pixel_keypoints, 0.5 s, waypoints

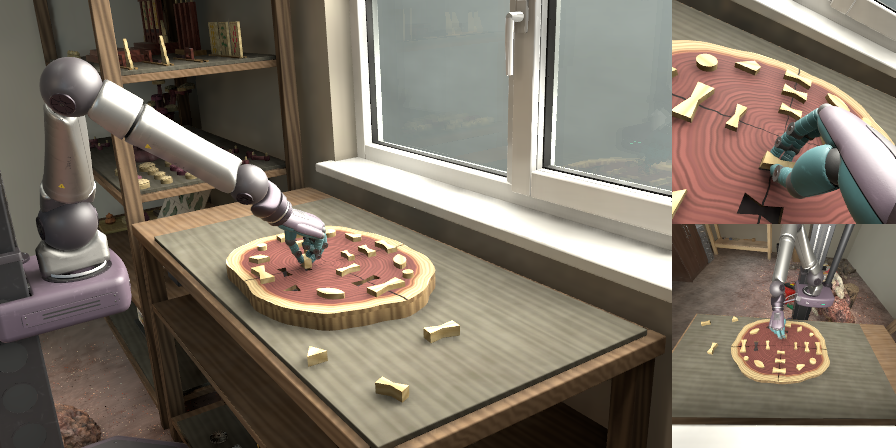R -65 70 1424, 1 85 53, 93 -20 30, 4, tips 15 37 124, 24 55 125, 7 56 125, -10 43 56, -22 42 51. Base. Camera 582, -6 -95 -31

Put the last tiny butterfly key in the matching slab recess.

R468485504466558504473555503t502519493i498490496m499491496r500500500l501499501 B500500500
